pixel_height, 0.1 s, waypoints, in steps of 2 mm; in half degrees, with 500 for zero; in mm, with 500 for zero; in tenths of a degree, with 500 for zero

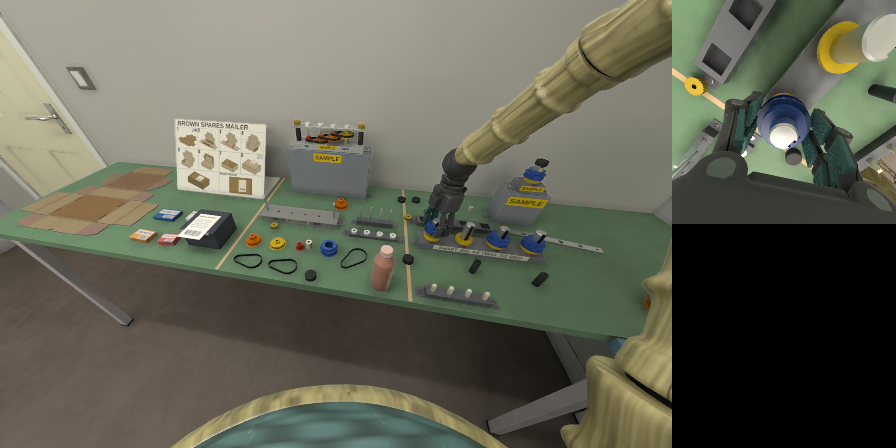R 342 505 580, 0 100 0, 23 0 -97, 61. Base. Camera 1455, 0 65 76, 100 0 0

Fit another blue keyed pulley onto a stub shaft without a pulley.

R433229468500501500493 B500500500
